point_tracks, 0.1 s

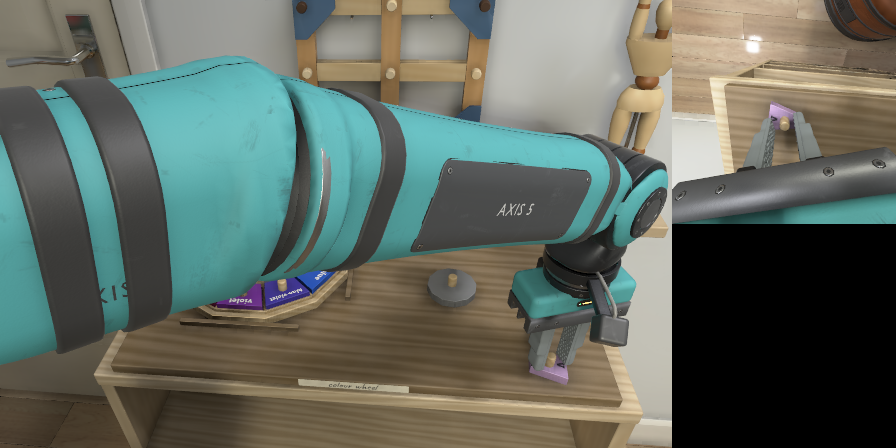R 246 149 618, 4 80 60, -98 15 -14, 25. Camera 541, -4 -80 -60
0: (574.4, 275.6, 0.547)
1: (568.8, 350.0, 0.621)
2: (532.4, 357.1, 0.615)

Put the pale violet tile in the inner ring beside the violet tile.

0: (574.3, 275.7, 0.546)
1: (558.9, 352.0, 0.620)
2: (542.3, 355.2, 0.617)
